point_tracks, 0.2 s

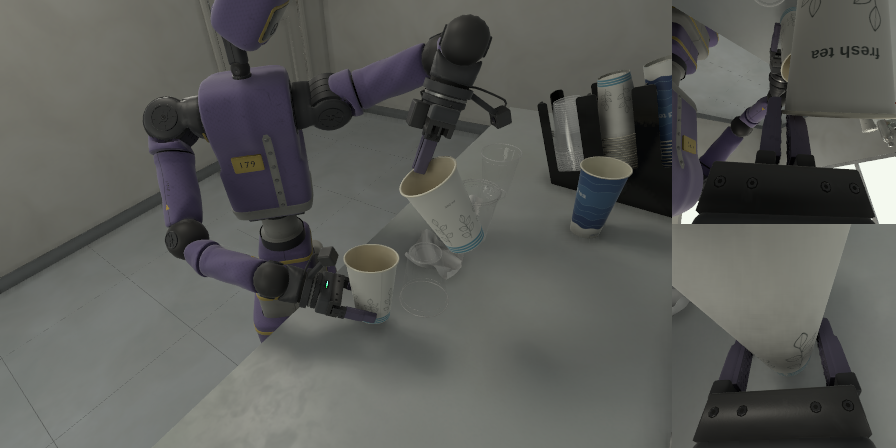R 60 141 709, 97 24 5, -11 59 -80, 52. L 130 -92 615, -25 87 43, 0 44 -90, 5. Camera 1385, -11 -79 -60
0: (303.0, 286.3, 0.703)
1: (369.4, 287.4, 0.738)
2: (367.9, 318.1, 0.680)
10: (448.3, 83.7, 0.564)
11: (421.3, 165.7, 0.604)
12: (418.1, 160.7, 0.626)

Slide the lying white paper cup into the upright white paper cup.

0: (299.9, 280.7, 0.695)
1: (366.9, 281.1, 0.731)
2: (366.4, 310.0, 0.674)
10: (431.5, 71.3, 0.553)
11: (388.7, 149.7, 0.582)
12: (385.2, 145.2, 0.606)
